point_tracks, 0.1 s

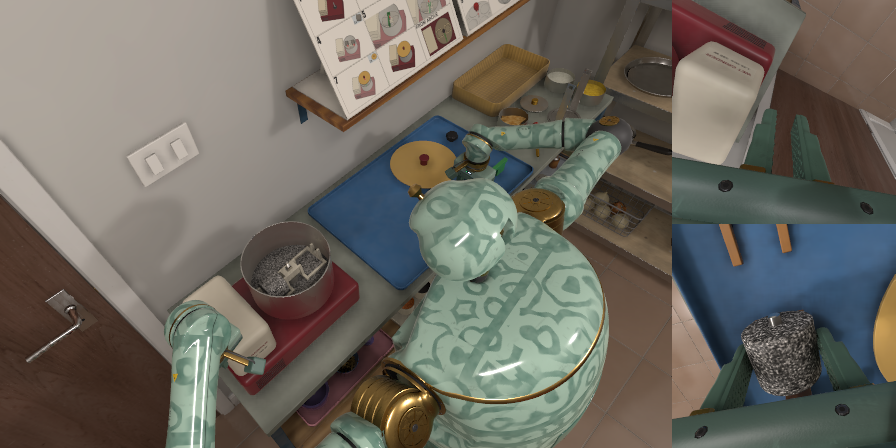R 397 -91 1352, 8 61 78, -66 -55 50, 59. L -216 264 823, -9 52 85, -52 70 -49, 16. Base. Camera 1078, -8 -61 -79
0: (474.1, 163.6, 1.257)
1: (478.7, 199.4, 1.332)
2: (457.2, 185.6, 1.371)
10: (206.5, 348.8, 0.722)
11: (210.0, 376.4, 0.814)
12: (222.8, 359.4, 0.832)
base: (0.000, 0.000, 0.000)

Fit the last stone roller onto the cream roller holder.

0: (474.1, 163.5, 1.257)
1: (473.9, 196.2, 1.340)
2: (461.5, 188.2, 1.363)
10: (206.4, 348.7, 0.722)
11: (210.0, 376.3, 0.815)
12: (222.8, 359.4, 0.832)
